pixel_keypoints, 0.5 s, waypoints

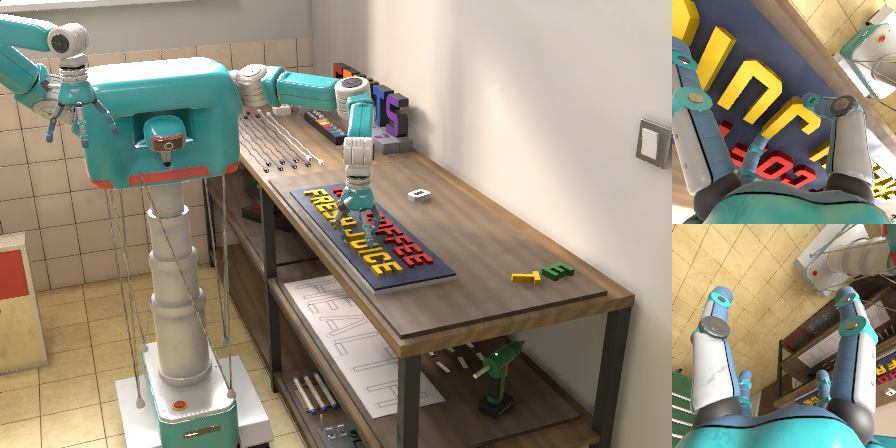R -584 -207 1802, 1 92 40, 94 -15 31, 126, tips 0 -73 123, 72 0 123, 0 72 123, -72 0 123. L 52 23 1937, 0 91 41, -96 11 -27, 55, tips 0 34 123, 98 0 107, 0 -35 123, -98 0 106. Base. Camera 844, -2 -92 -40

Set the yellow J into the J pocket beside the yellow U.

R240288500215370500280359500 L521448502509518502531514500t500491498i500500500m500514497r500500500 B499500500
